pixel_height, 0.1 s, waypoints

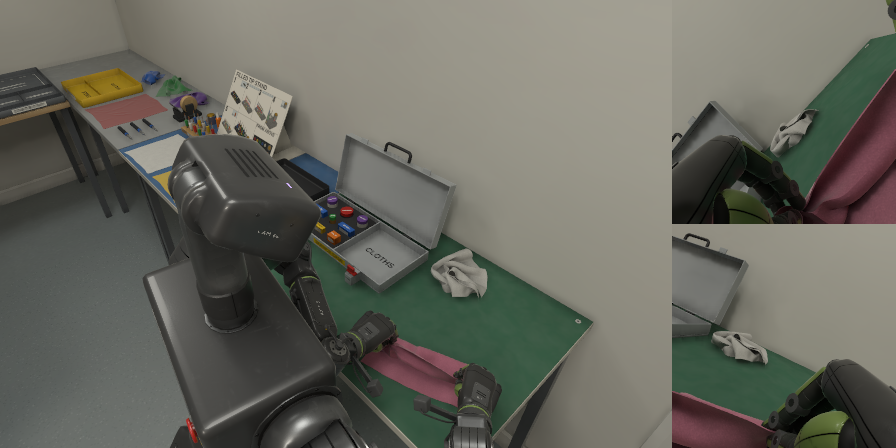R 253 875 552, -1 81 59, 53 -49 69, 0, tips 17 45 124, 27 50 126, 5 38 120, -10 43 56, -22 42 51. L 100 883 667, 24 86 44, -69 48 -55, 0, tips 17 -42 123, 26 -52 125, 7 -51 124, -10 -43 56, -22 -42 51. Base. Camera 937, -1 62 79, 100 2 0

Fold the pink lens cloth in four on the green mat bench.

R463371074500500500501t502529484i491483492m499495496r500499501l501498502 L387332065500500500500t501474487i494514493m498512493r500501501l501501501 B500500500
